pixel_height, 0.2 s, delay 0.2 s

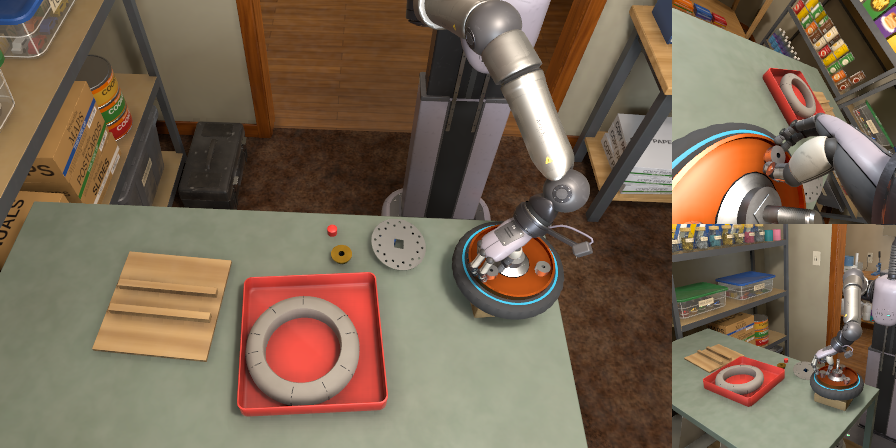R 280 862 510, 0 100 -1, -94 -1 -34, 26, tips 12 20 104, 20 58 105, 5 58 105, -9 36 47. Base. Camera 984, 0 81 58, 100 0 0

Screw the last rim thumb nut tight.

R491269122501379499501t500499500i500501500m500501500r500499503 B500500500
